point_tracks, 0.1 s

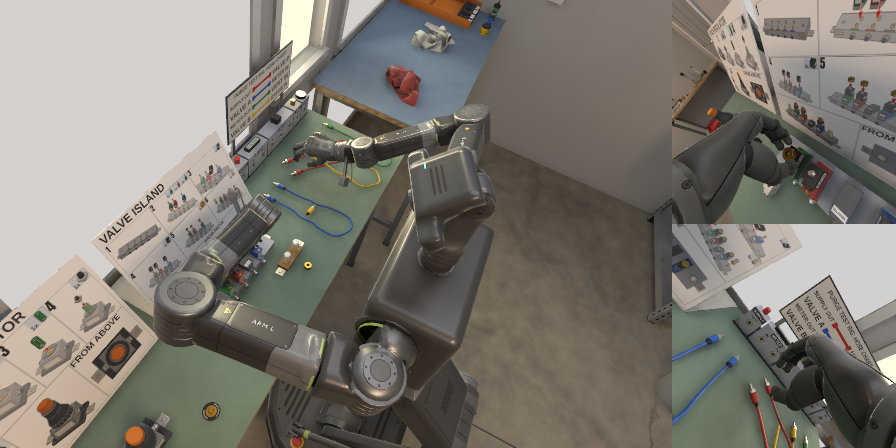R -99 -200 1335, -46 19 87, -82 -45 -34, 28, tips 15 25 125, 24 68 125, 6 68 125, -10 40 66, -22 39 60. L -291 122 1059, -17 58 80, 80 -40 46, 22, tips 15 -28 124, 24 -65 125, 6 -65 125, -10 -40 66, -21 -39 60. Base. Camera 1065, 17 -58 -79
0: (319.9, 146.1, 1.231)
1: (309.9, 163.2, 1.343)
2: (296.9, 155.5, 1.326)
3: (0.015, 0.025, 0.125)
4: (0.024, 0.068, 0.125)
5: (0.006, 0.068, 0.125)
6: (-0.010, 0.040, 0.066)
7: (-0.022, 0.039, 0.060)
10: (215.5, 246.4, 0.963)
11: (225.8, 268.3, 1.069)
12: (210.1, 275.9, 1.049)
13: (0.015, -0.028, 0.124)
14: (0.024, -0.065, 0.125)
15: (0.006, -0.065, 0.125)
16: (-0.010, -0.040, 0.066)
17: (-0.021, -0.039, 0.060)
base: (0.000, 0.000, 0.000)

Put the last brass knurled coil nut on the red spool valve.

0: (320.0, 146.1, 1.231)
1: (310.0, 163.3, 1.343)
2: (296.9, 155.5, 1.327)
3: (0.015, 0.025, 0.124)
6: (-0.010, 0.041, 0.065)
7: (-0.021, 0.039, 0.060)
10: (216.2, 246.2, 0.966)
11: (225.1, 267.2, 1.073)
12: (211.9, 277.6, 1.050)
13: (0.015, -0.029, 0.124)
